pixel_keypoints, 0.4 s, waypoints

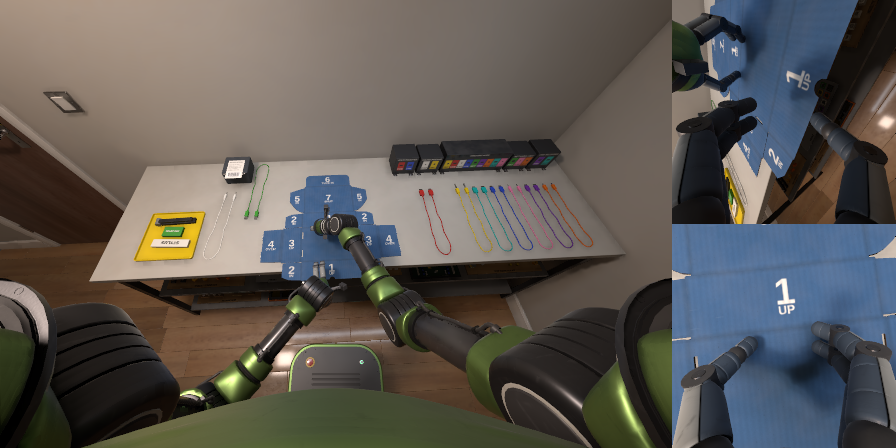R -35 18 1021, 5 5 100, 100 -5 -5, 59, tips 0 -38 146, 12 38 146, -12 39 147. L -51 187 888, -4 -31 95, 17 94 31, 59, tips 0 39 145, 12 -38 147, -12 -38 147. Base. Head 0 58. Camera 1696, 0 -53 -85

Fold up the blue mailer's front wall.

R489507519481510517502508517t500497501i500501500m500496502 L485599512487587512483556509t500500500i500499500m500499500 B500500500 E501500
